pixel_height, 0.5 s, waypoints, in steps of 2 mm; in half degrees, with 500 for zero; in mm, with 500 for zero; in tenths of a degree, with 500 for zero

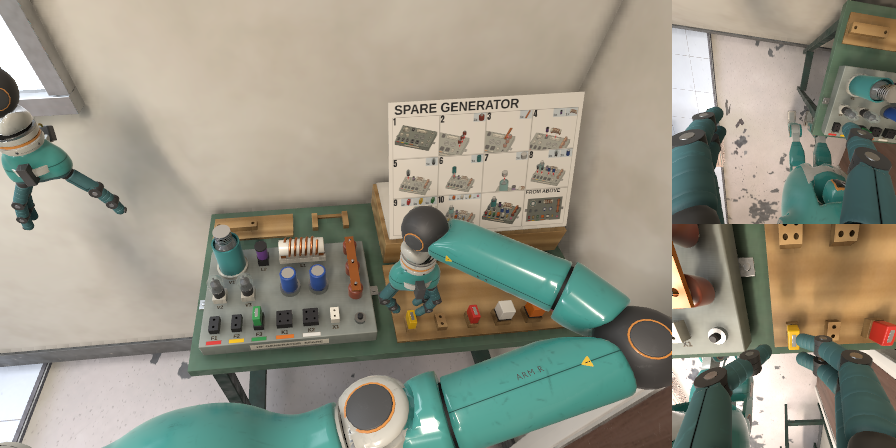R 136 711 407, 1 100 -1, 100 -1 10, 26, tips 0 -22 145, 12 21 146, -12 21 146. L -461 512 480, 0 100 0, 99 0 17, 126, tips 0 75 145, 12 -74 147, -12 -74 147. Base. Camera 1621, -1 75 66, 100 1 0

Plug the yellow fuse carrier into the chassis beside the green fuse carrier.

R413308449500500500501t500500500i500500500m500500500 L072211555 B500500500
